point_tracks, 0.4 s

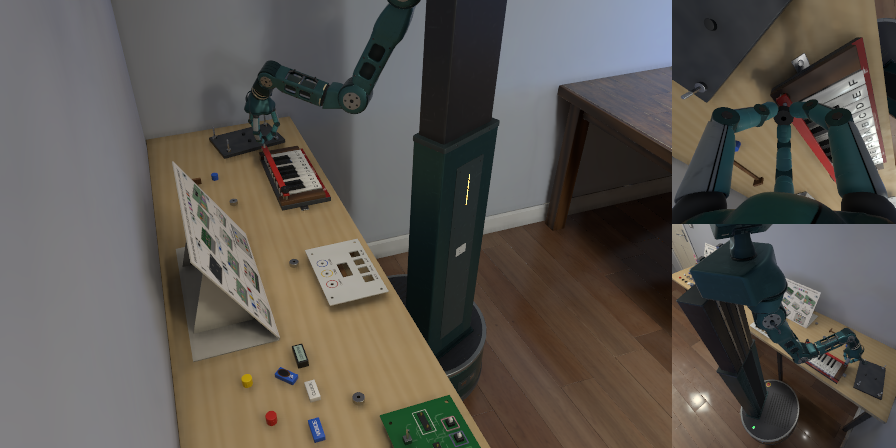R -239 -286 1918, 3 81 58, 72 39 -58, 18, tips 0 -17 151, 14 8 151, -16 9 151. Base. Camera 954, -3 -82 -58
0: (258.5, 102.0, 1.848)
1: (258.5, 134.3, 1.929)
2: (266.1, 137.8, 1.907)
3: (0.000, -0.017, 0.151)
4: (0.014, 0.008, 0.151)
5: (-0.016, 0.009, 0.151)
base: (0.000, 0.000, 0.000)

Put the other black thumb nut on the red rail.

0: (259.1, 102.5, 1.849)
1: (260.5, 135.4, 1.925)
2: (265.2, 137.6, 1.912)
3: (0.000, -0.002, 0.143)
4: (-0.004, -0.002, 0.140)
5: (0.003, -0.004, 0.139)
